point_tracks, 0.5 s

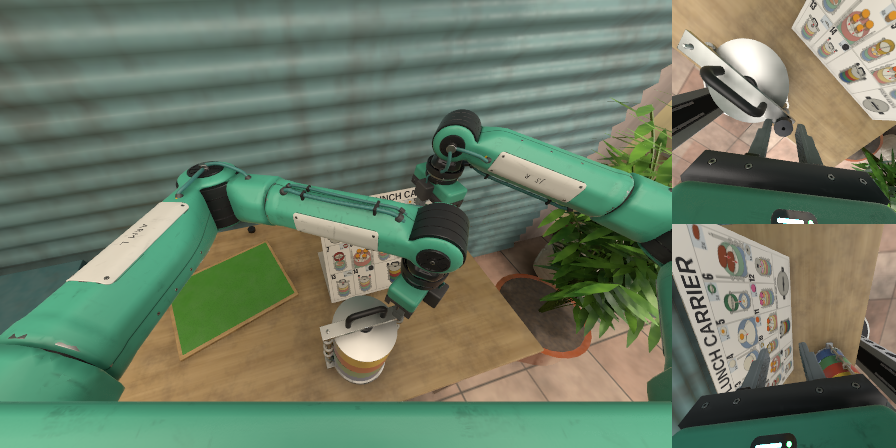R 214 -17 599, 0 67 74, 38 69 -62, 43. L 133 157 484, 0 67 74, 67 -55 50, 35. Base. Head 0 48. Camera 717, 0 -67 -74
0: (440.0, 175.1, 0.510)
1: (416.7, 207.2, 0.618)
2: (432.6, 224.9, 0.579)
10: (419.6, 271.6, 0.394)
11: (411.3, 294.2, 0.497)
12: (396.1, 314.4, 0.470)
base: (0.000, 0.000, 0.000)
head: (0.000, 0.836)

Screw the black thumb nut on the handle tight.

0: (439.9, 175.1, 0.510)
1: (416.6, 207.2, 0.618)
2: (432.6, 224.9, 0.579)
10: (419.6, 272.4, 0.395)
11: (408.2, 297.9, 0.493)
12: (399.3, 310.7, 0.476)
